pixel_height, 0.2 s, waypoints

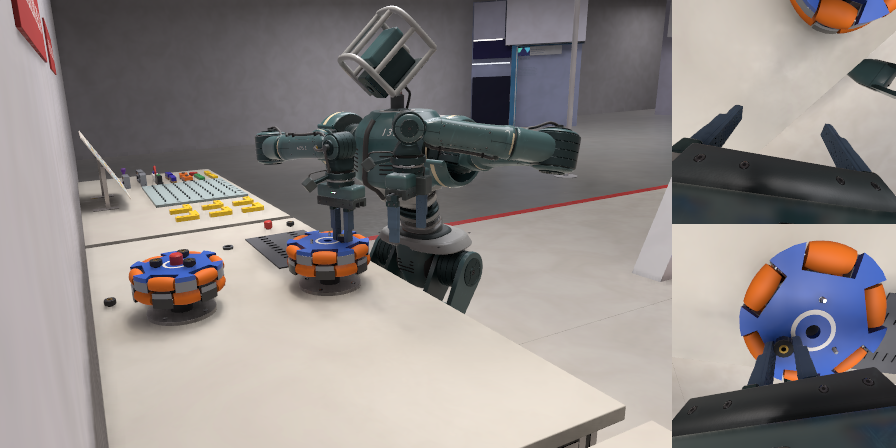R 2 356 1241, 0 100 0, -73 0 68, 25. L 137 306 1098, 0 100 1, 56 0 83, 110. Base. Camera 480, -1 26 97, 100 4 0

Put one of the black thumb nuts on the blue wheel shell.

R342235124500556500476 L407228173 B500500500
